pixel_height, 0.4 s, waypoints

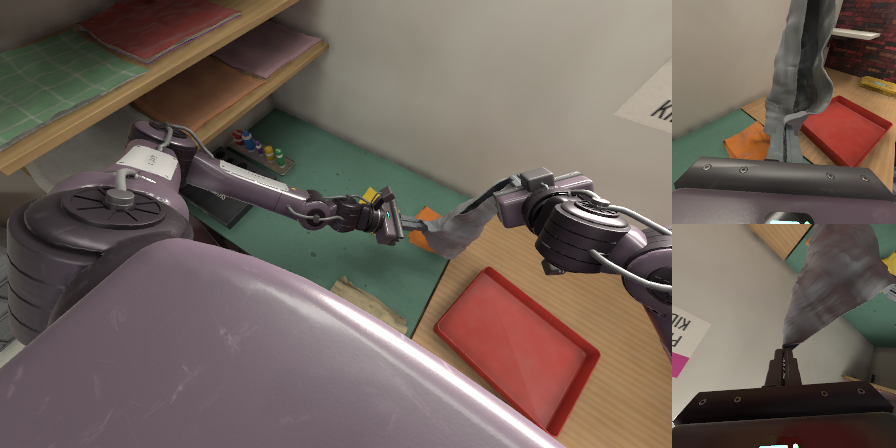R 330 382 314, 25 52 82, -89 46 -2, 2. L 210 591 344, 93 37 8, 8 1 -100, 2. Base. Head 35 59. Camera 837, 0 86 51, 100 0 0

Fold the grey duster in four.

R517186452504512527498 L408214272500508509498 B500500500
